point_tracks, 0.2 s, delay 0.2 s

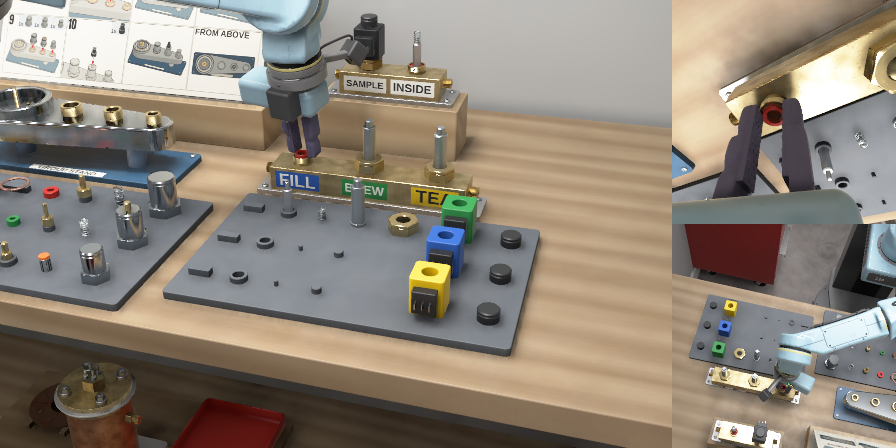R -32 -96 1070, 12 79 60, 83 25 -50, 17. Camera 496, -3 -87 -49
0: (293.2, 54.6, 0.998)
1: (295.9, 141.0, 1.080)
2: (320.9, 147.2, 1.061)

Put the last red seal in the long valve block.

0: (294.3, 55.3, 0.999)
1: (291.1, 140.3, 1.084)
2: (326.2, 149.4, 1.058)
